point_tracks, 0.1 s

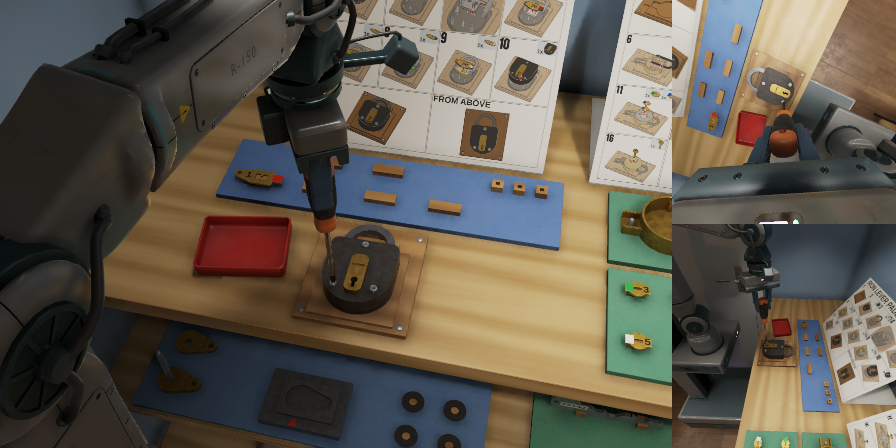R -19 -41 722, 6 66 75, 24 72 -65, 31. Camera 1584, -6 -66 -75
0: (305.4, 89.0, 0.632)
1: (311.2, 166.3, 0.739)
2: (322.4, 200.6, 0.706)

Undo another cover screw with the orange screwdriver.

0: (305.6, 87.1, 0.634)
1: (319.5, 174.7, 0.730)
2: (313.8, 188.4, 0.718)
